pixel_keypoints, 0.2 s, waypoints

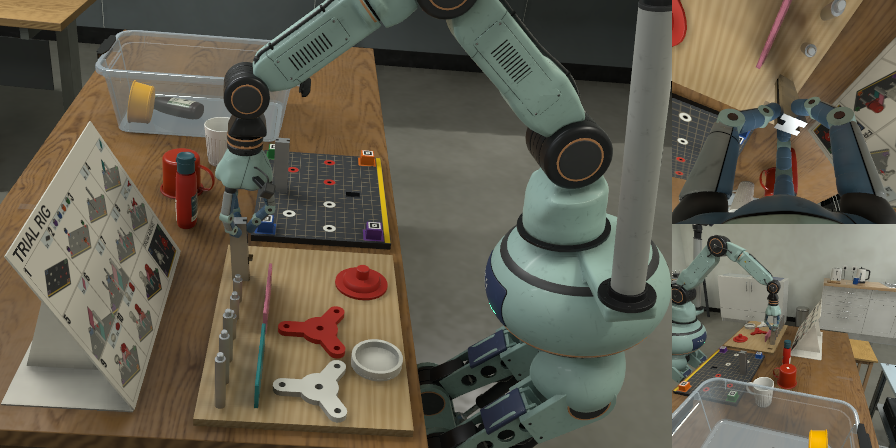R -163 2 1386, -8 85 52, -100 -7 -5, 17, tips 0 -12 145, 17 8 146, -16 9 146. Base. Camera 862, 8 -85 -52

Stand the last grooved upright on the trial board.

R408403497413496497400494498t500505498i489496496m509496496 B500500500
